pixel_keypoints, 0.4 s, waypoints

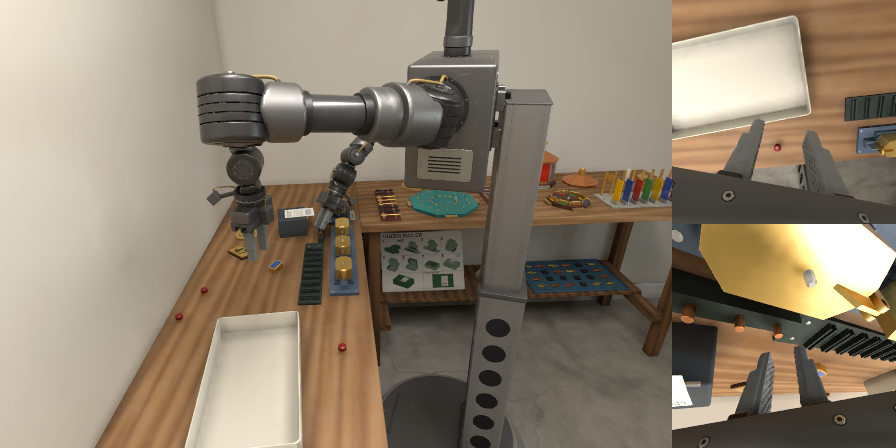R -59 3 1589, -43 90 -1, 65 31 -70, 22. L -182 61 992, 4 90 44, 33 -43 84, 40. Base. Camera 762, -4 -90 -43

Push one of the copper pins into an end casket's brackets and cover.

R497463505480503505487508505 B500500500
